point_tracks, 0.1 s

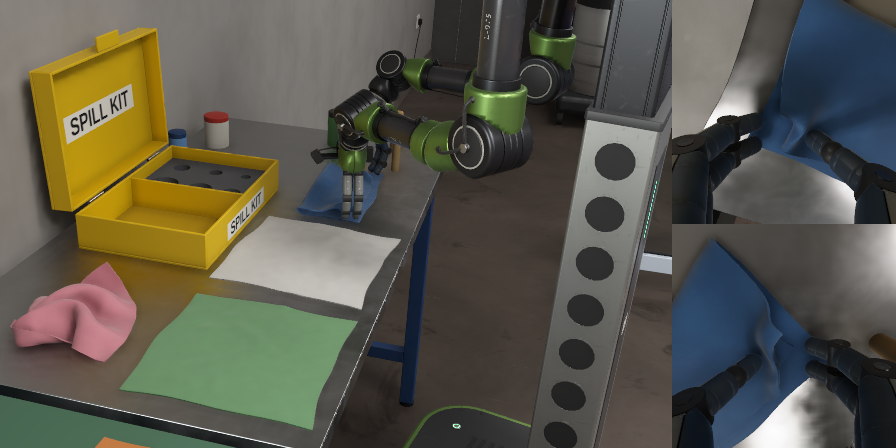R 69 -129 1887, -4 90 43, 82 -21 53, 38, tips 0 -28 145, 12 27 147, -12 26 147. L 28 -37 1691, -4 90 43, -8 -43 90, 38, tips 0 28 145, 12 -27 147, -12 -27 146. Base. Camera 713, 4 -90 -43
0: (367.4, 118.6, 1.836)
1: (354.4, 169.9, 1.872)
2: (374.2, 165.6, 1.902)
3: (0.000, -0.028, 0.145)
4: (0.012, 0.027, 0.147)
5: (-0.012, 0.026, 0.147)
10: (351.4, 151.6, 1.640)
11: (347.3, 199.9, 1.717)
12: (349.8, 211.2, 1.665)
13: (0.000, 0.028, 0.145)
14: (0.012, -0.027, 0.147)
15: (-0.012, -0.027, 0.146)
base: (0.000, 0.000, 0.000)

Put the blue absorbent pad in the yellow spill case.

0: (368.5, 118.2, 1.837)
1: (355.6, 169.5, 1.874)
2: (375.3, 165.2, 1.904)
3: (0.000, -0.027, 0.146)
4: (0.012, 0.027, 0.146)
5: (-0.012, 0.027, 0.147)
10: (351.7, 151.9, 1.637)
11: (347.5, 200.4, 1.714)
12: (350.0, 211.6, 1.663)
13: (0.000, 0.028, 0.146)
